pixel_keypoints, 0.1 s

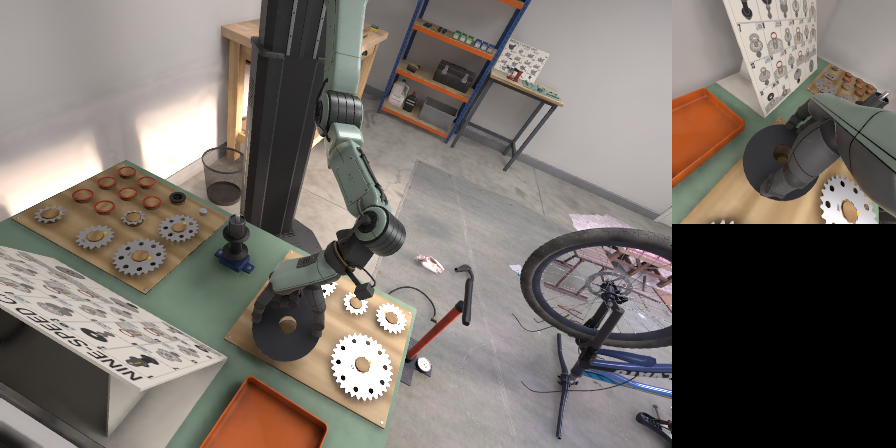R -96 193 607, -21 87 44, -97 -23 -2, 71, tips 20 -5 149, 19 116 150, 8 54 75, -14 51 68. Base. Camera 637, 26 -68 -68

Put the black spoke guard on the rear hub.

R460571498469651498432638498t500511501i500490501m500500500r500500501 B500500500
